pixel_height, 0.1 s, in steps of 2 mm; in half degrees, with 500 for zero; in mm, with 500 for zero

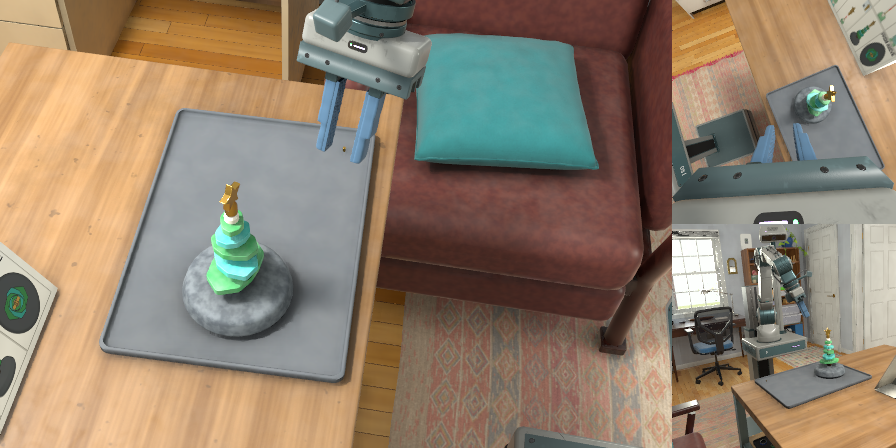R 34 613 580, -16 93 -34, -91 0 42, 26. Camera 1747, 3 79 61, 100 -4 0

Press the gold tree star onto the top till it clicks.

done
